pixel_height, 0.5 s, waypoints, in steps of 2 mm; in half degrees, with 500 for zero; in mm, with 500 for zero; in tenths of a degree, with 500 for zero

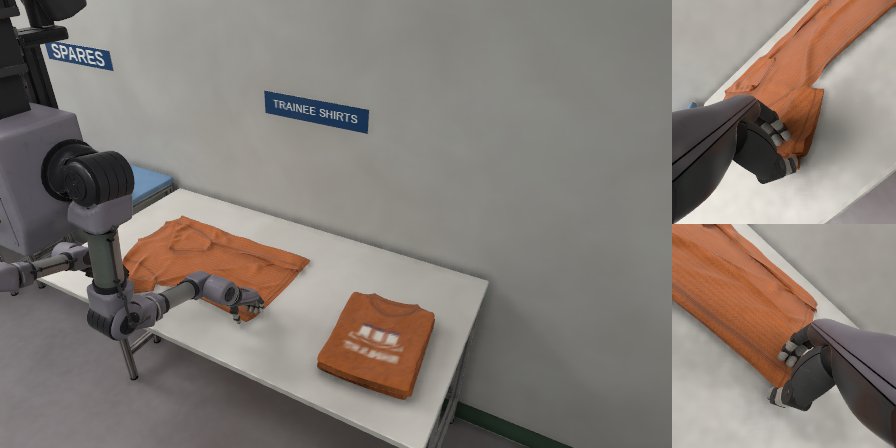R -279 1084 1164, 2 100 4, 41 -4 91, 41, tips 15 18 124, 23 74 125, 5 74 125, -13 74 122, -34 75 109. L -738 1084 1294, 2 100 2, -59 3 -81, 26, tips 16 -27 123, 22 -68 125, 5 -69 125, -12 -64 121, -32 -65 110. Base. Camera 1900, 1 53 85, 100 -2 0

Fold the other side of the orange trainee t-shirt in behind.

R243314406500500500492t500505500i500497500m500499500r500496500l500498500 L116286407500500500512t500508501i500496500m500496500r499492500l498492500
